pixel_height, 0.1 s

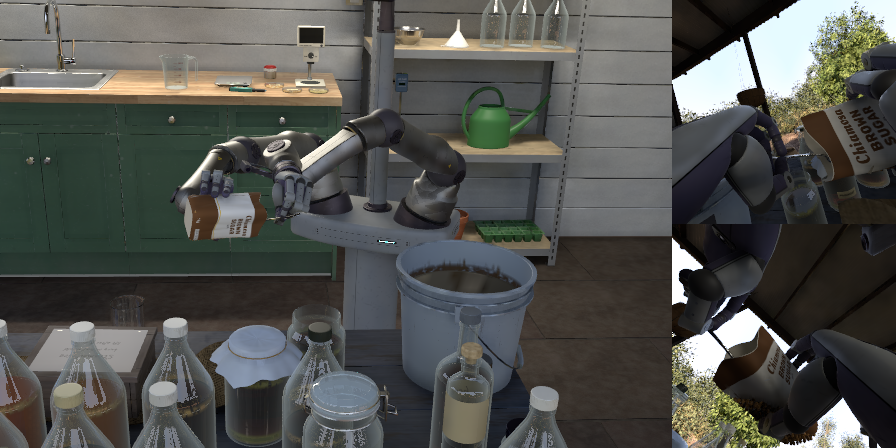R -219 538 1488, 6 11 -99, 15 -98 -10, 78, tips 18 1 137, 27 97 139, 5 93 138, -16 96 134. L -90 566 1505, -7 68 -73, -42 64 64, 0, tips 18 -41 112, 24 -58 113, 6 -36 99, -11 -28 77. Camera 856, 1 35 94, 100 -3 0

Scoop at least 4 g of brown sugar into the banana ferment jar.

R217211318500500500484t499517500i500496500m500492499r500499500 L275224290500501500500t501500500i500501499m500500500r500500501
